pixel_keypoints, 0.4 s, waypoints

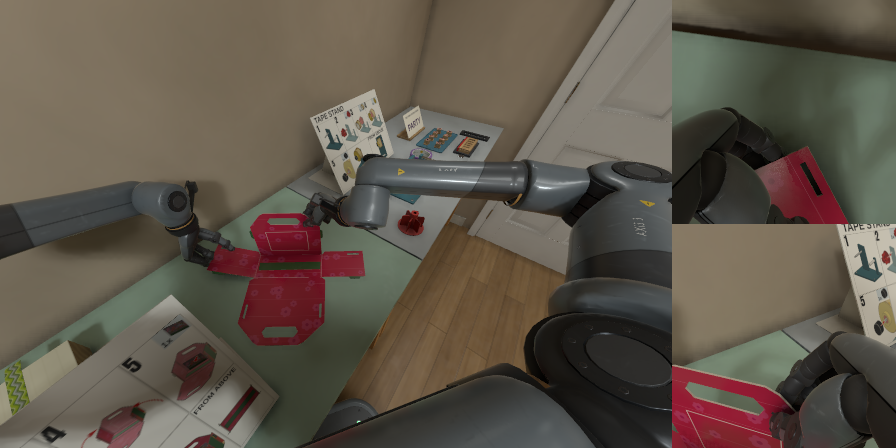R -75 -2 585, -61 56 56, -3 -72 69, 0, tips 18 46 120, 25 59 124, 6 59 123, -14 43 56. L -319 81 638, 62 43 65, 75 -57 -34, 34, tips 17 -22 123, 26 -72 125, 6 -72 125, -13 -40 67. Base. Head -16 46. Camera 565, 0 -69 -72

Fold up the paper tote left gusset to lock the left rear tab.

R498455504470502504471494504t501514494i499491496m500493497r500500500 L348492427400515437390529434t500500500i499500500m500500500r500500499 B500500500
